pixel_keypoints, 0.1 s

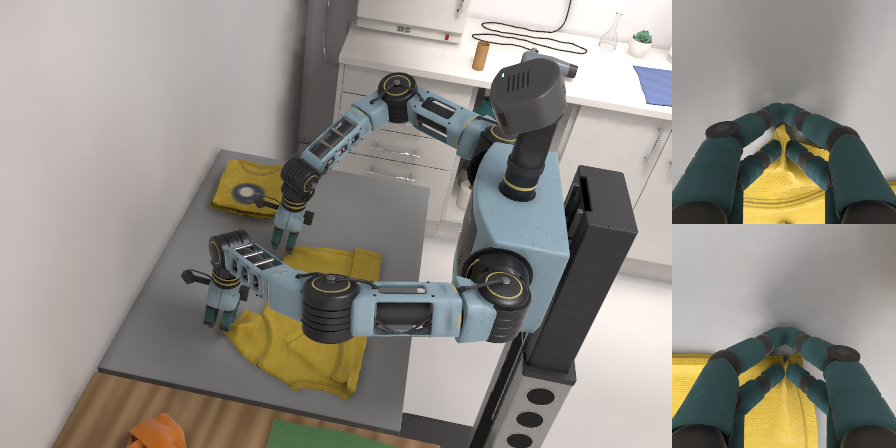R -129 53 1681, -22 73 65, 18 -62 76, 0, tips 19 -4 131, 19 5 132, -19 9 130, -19 -7 130. L -247 210 1468, -20 74 64, 17 -62 76, 0, tips 19 3 130, 19 -6 132, -19 -7 130, -19 8 129. Base. Camera 1152, 10 -76 -64

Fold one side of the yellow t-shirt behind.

R461473496448530496450523496t500530478i500456459m500461469r500538467 L396580490391632490388642490t500472479i500544460m500540467r500461469 B500500500
